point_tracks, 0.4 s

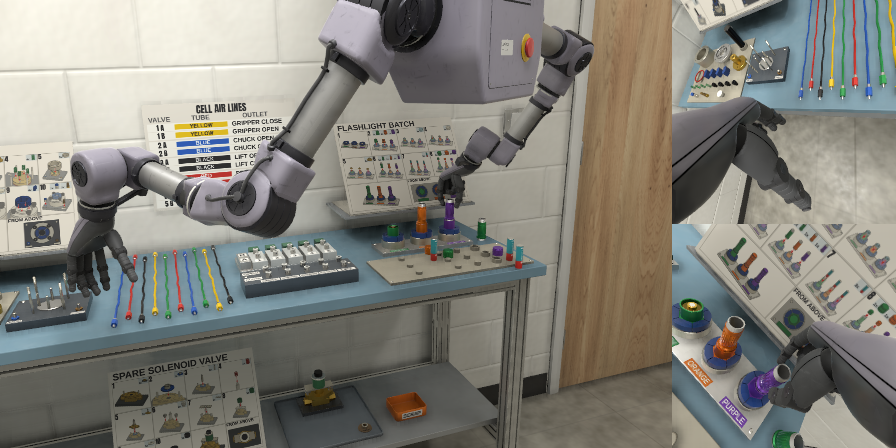R 354 -67 1680, 3 96 28, -55 -22 80, 21, tips 15 21 124, 23 72 126, 5 44 74, -11 40 66, -27 38 59. L -419 110 1035, 35 93 8, 76 -24 -60, 96, tips 15 12 123, 26 -105 124, 5 -106 125, -16 -106 122, -40 -102 103. Base. Camera 1402, -3 -96 -28
0: (450.8, 163.0, 1.647)
1: (454.4, 202.7, 1.663)
2: (444.7, 200.2, 1.696)
3: (0.015, 0.021, 0.124)
4: (0.023, 0.072, 0.126)
5: (0.005, 0.044, 0.074)
6: (-0.011, 0.040, 0.066)
7: (-0.027, 0.038, 0.059)
10: (91.0, 221.8, 1.026)
11: (131.4, 275.3, 1.000)
12: (99.6, 285.8, 1.070)
13: (0.015, 0.012, 0.123)
14: (0.026, -0.105, 0.124)
15: (0.005, -0.106, 0.125)
16: (-0.016, -0.106, 0.122)
17: (-0.040, -0.102, 0.103)
base: (0.000, 0.000, 0.000)

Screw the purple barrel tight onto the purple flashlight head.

0: (450.7, 162.9, 1.647)
1: (453.1, 202.4, 1.668)
2: (445.9, 200.5, 1.692)
3: (0.015, 0.028, 0.124)
4: (0.022, 0.062, 0.126)
10: (90.9, 221.8, 1.026)
11: (131.3, 275.3, 1.000)
12: (99.6, 285.8, 1.070)
